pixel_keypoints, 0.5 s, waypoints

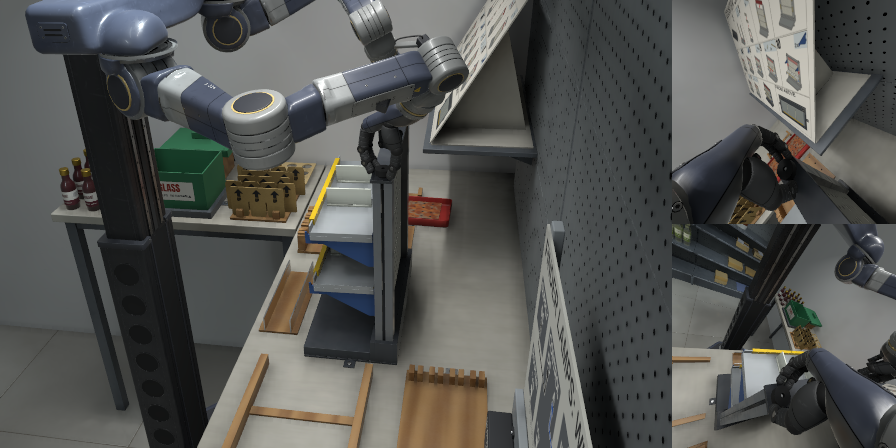R 82 -99 1186, 3 87 50, -67 -35 66, 28, tips 16 24 124, 23 67 125, 6 67 125, -10 40 66, -22 39 59. L 143 -257 1458, 4 87 49, -47 45 -76, 31, tips 14 -24 124, 24 -69 125, 6 -73 125, -10 -40 66, -21 -39 59. Base. Camera 912, -4 -87 -50

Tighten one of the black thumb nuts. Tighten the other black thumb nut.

R545321500551419507540413493t502537487i498482495m499482492r500500495l501501496 L564244500562328506565323494t506460484i498520494m499521494r500500495l501499496 B500500500
